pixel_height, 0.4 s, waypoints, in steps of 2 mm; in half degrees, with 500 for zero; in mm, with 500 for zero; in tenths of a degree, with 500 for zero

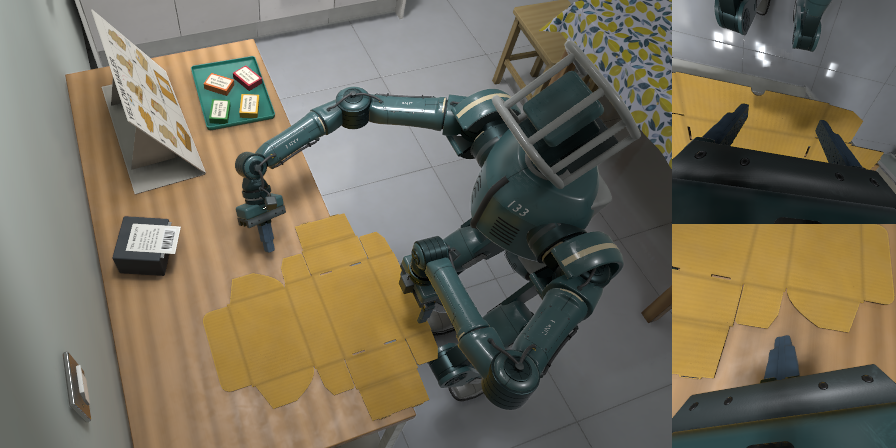R -86 1289 780, 21 78 -59, -75 -25 -61, 0. L 261 1274 639, 0 100 -1, 34 -1 -94, 95. Base. Camera 2120, 5 83 55, 100 -6 0

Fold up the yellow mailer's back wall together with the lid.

R259251414480533467500 L413297423500500500505 B500500500
